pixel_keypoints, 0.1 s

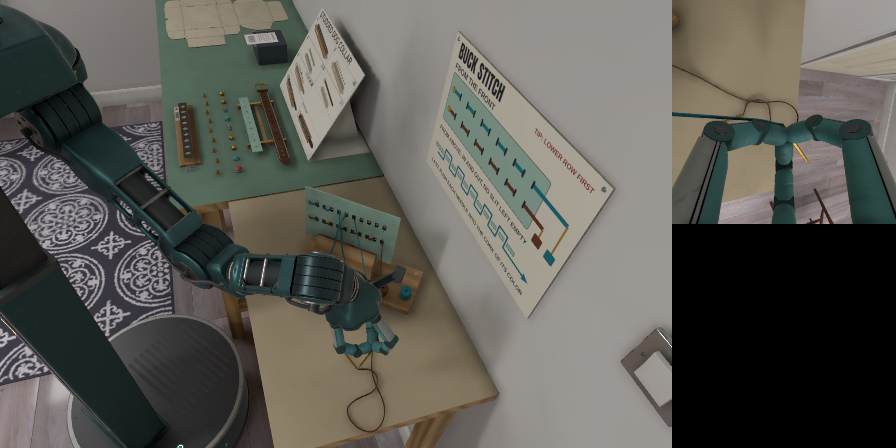R 66 218 815, 34 79 50, -16 58 -80, 0, tips 0 -5 138, 10 6 137, -6 3 138. Base. Camera 889, 4 -67 -74

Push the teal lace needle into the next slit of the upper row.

R513617428545689421544708411t500515487i482489483m519489483 B500500500
